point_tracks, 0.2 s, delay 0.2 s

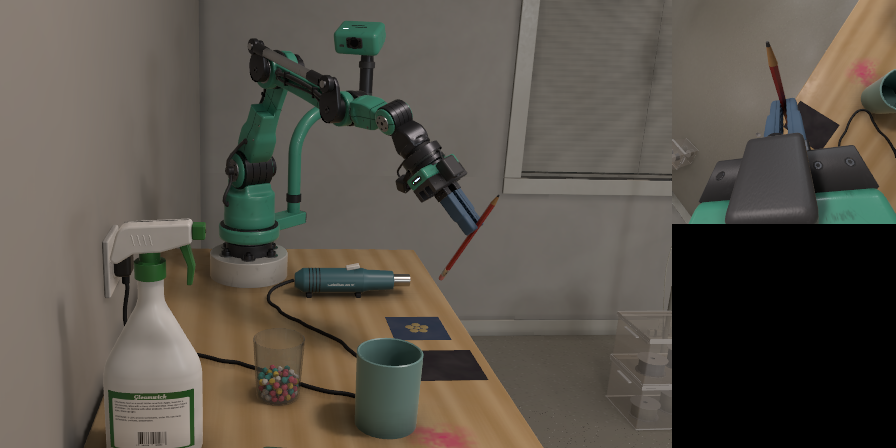R 181 -1 1018, 56 81 -14, -66 34 -67, 5. Camera 489, 4 -96 -27
0: (417.7, 150.7, 1.035)
1: (474.3, 218.8, 1.027)
2: (464.2, 225.1, 1.010)

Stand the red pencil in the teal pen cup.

0: (383.8, 171.0, 0.967)
1: (452.0, 234.3, 0.931)
2: (442.4, 238.9, 0.917)
